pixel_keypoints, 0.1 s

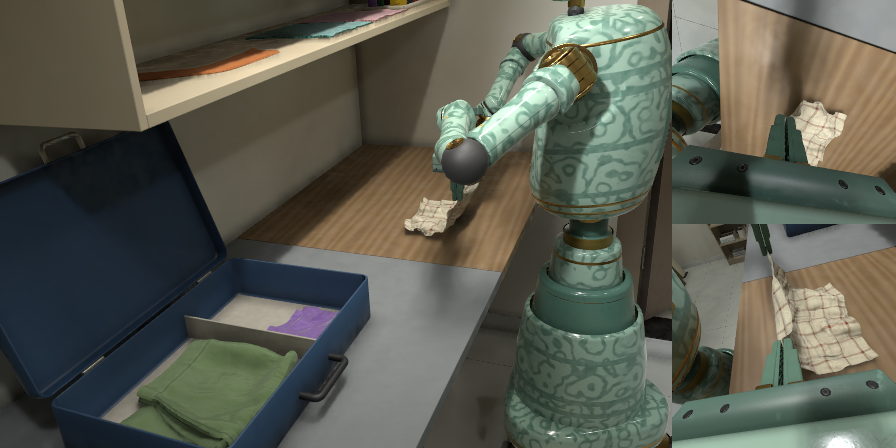R 408 -168 1871, -29 85 -45, -91 -10 40, 2. L 309 -73 1654, 12 85 52, -92 -11 38, 2. Base. Camera 748, -9 -92 -39

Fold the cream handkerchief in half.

R648367502646417501635415503 L619398502619461501624461502 B500500500
